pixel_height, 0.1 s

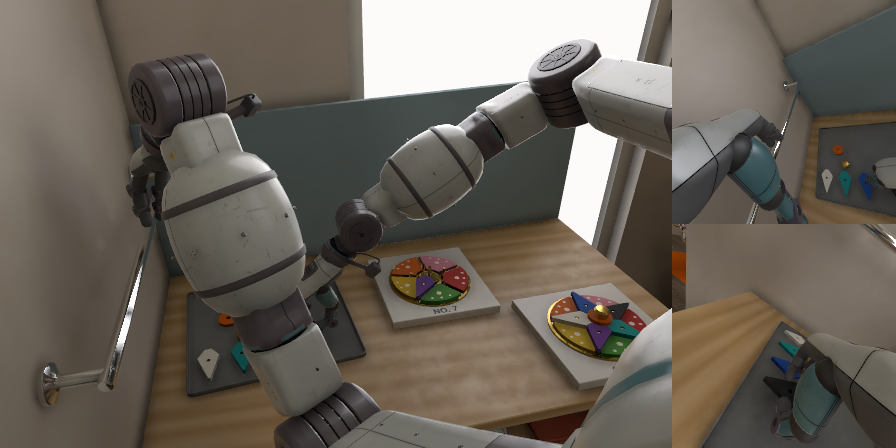R -97 690 759, -3 100 -1, -97 -3 -25, 16, tips 24 32 133, 26 82 135, 9 54 87. L -256 362 642, 0 100 0, 74 0 -67, 119, tips 21 14 152, 30 -130 154, 6 -130 154. Base. Camera 723, -3 50 87, 100 5 0

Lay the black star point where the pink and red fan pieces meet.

R314313070500488500499t500500499i500499499m500500501 L179226361t500500500i500500500m500500500 B500500500
